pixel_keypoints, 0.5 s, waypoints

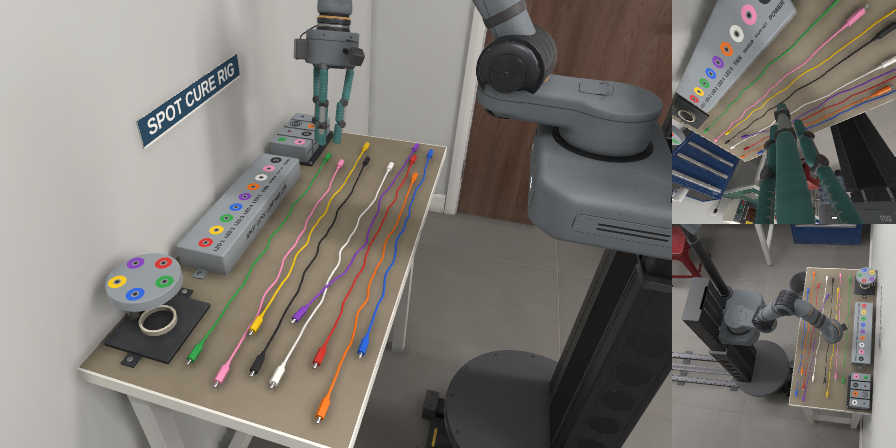R -20 -177 997, -8 93 35, 30 -31 90, 31. Base. Camera 632, -1 -80 -61

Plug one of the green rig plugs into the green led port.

R445338398433441379443438379 B500500500
